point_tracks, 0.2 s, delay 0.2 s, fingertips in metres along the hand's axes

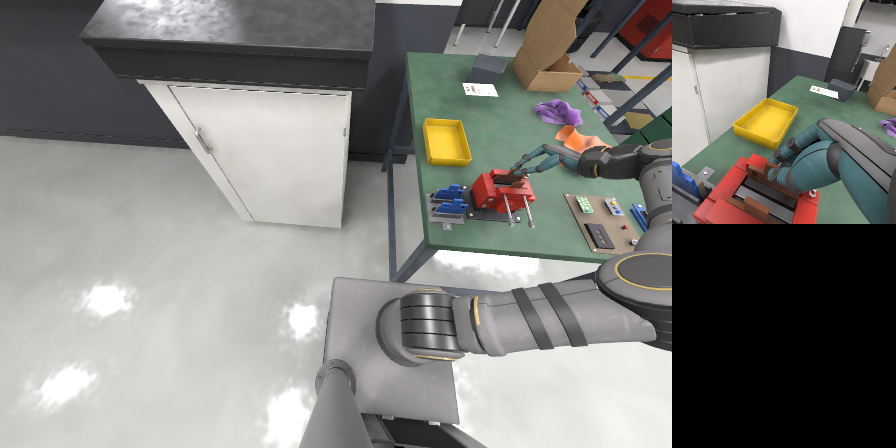R 467 -138 575, -57 35 74, 10 -87 49, 0, tips 13 34 104, 21 44 106, 5 45 104. Base. Camera 563, 0 -49 -87
0: (581.7, 140.0, 0.486)
1: (518.1, 172.4, 0.570)
2: (515.7, 166.5, 0.580)
3 thumb: (0.013, 0.034, 0.104)
4 index: (0.021, 0.044, 0.106)
5 middle: (0.005, 0.045, 0.104)
base: (0.000, 0.000, 0.000)

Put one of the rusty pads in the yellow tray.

0: (633.2, 94.8, 0.400)
1: (548.4, 139.6, 0.486)
2: (545.6, 133.3, 0.496)
3 thumb: (0.019, 0.068, 0.082)
4 index: (0.014, 0.023, 0.095)
5 middle: (0.004, 0.029, 0.095)
